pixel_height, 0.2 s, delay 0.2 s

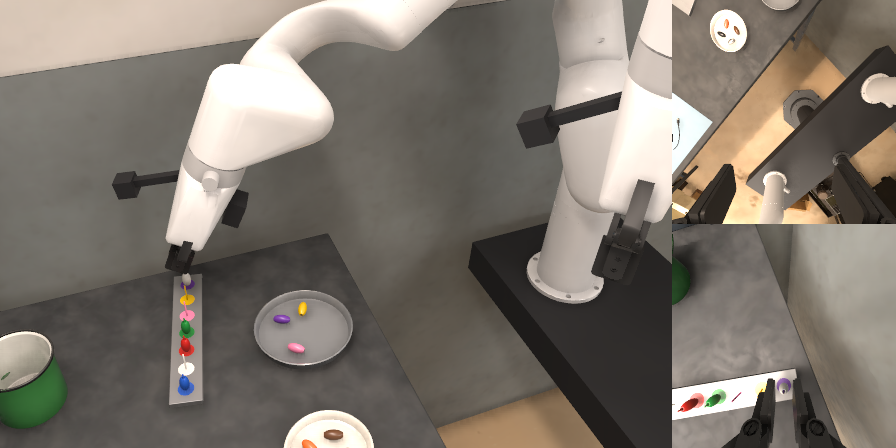R -209 606 668, -39 92 0, 0 0 100, 18. L 252 378 439, 0 100 0, 46 0 89, 89. Camera 678, 0 64 77, 100 0 0

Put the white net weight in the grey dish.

R183259056500500500500 L623232300
